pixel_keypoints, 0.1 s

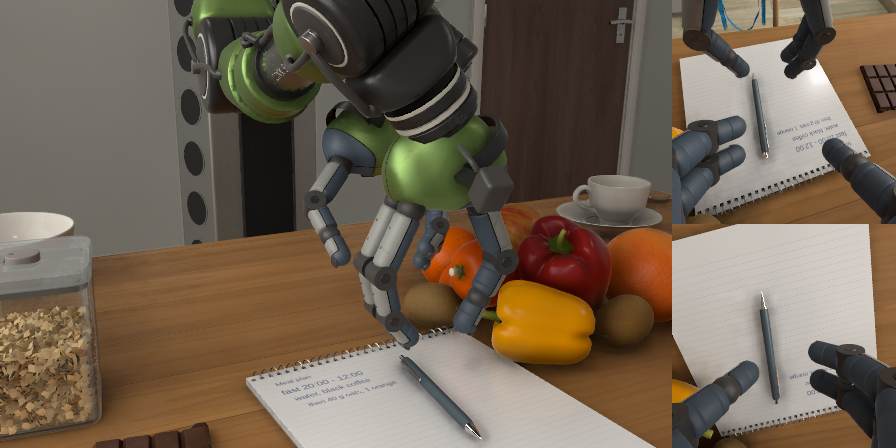R 73 69 539, -4 97 26, -94 5 -33, 36, tips 0 -27 146, 12 26 147, -12 26 147. L 40 21 626, 6 86 -50, -100 3 -8, 55, tips 0 37 145, 12 -35 146, -12 -35 146. Camera 303, -1 -96 -28

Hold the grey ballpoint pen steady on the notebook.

R611424510628652508568663511t500503500i500496500m500496500 L531374502497543502588539503t500500500i500500500m500500500
